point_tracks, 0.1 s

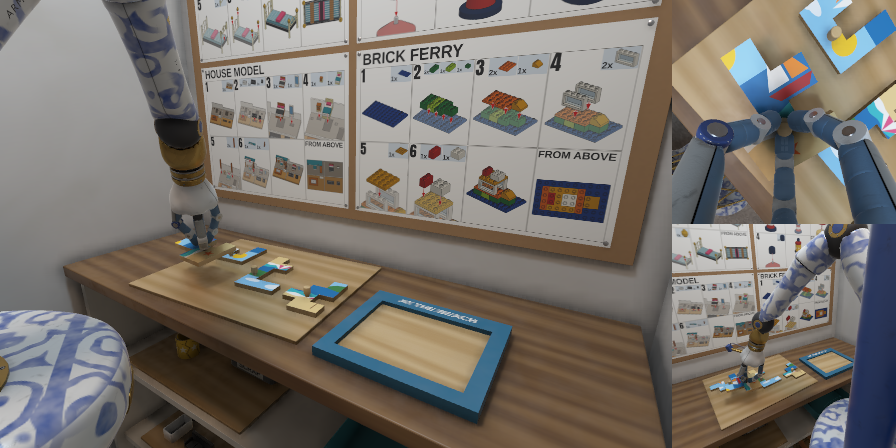R -281 34 785, -6 79 60, 99 12 -5, 9, tips 0 -12 146, 10 6 146, -11 7 146. Base. Camera 350, -1 -96 -28
0: (191.3, 190.8, 0.712)
1: (194.3, 238.5, 0.785)
2: (207.6, 240.2, 0.784)
3: (0.000, -0.012, 0.146)
4: (0.010, 0.006, 0.146)
5: (-0.011, 0.007, 0.146)
base: (0.000, 0.000, 0.000)

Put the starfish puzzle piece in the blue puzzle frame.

0: (202.3, 186.8, 0.691)
1: (208.6, 237.3, 0.763)
2: (217.6, 239.0, 0.759)
3: (0.000, 0.000, 0.140)
4: (-0.003, -0.003, 0.137)
5: (0.003, -0.003, 0.137)
